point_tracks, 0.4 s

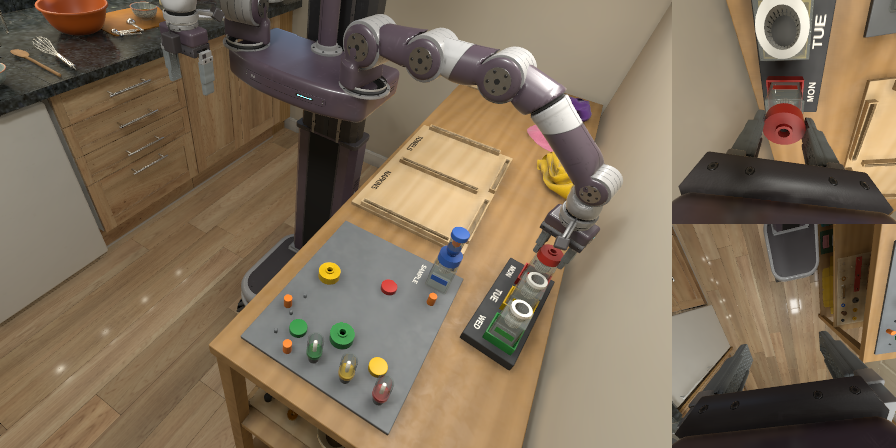R -336 -332 931, -10 71 70, 85 43 -31, 94. L 501 70 933, 1 64 77, -64 -58 50, 51. Base. Camera 1641, 10 -71 -69
0: (181.9, 25.8, 0.848)
1: (172.6, 72.6, 0.949)
2: (208.8, 88.1, 0.913)
10: (573.1, 219.8, 0.841)
11: (536.6, 243.9, 0.950)
12: (564.6, 262.9, 0.915)
base: (0.000, 0.000, 0.000)

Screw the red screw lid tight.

0: (181.9, 25.9, 0.847)
1: (172.6, 72.7, 0.949)
2: (208.8, 88.2, 0.913)
10: (569.3, 216.3, 0.848)
11: (544.8, 243.1, 0.956)
12: (556.8, 264.4, 0.909)
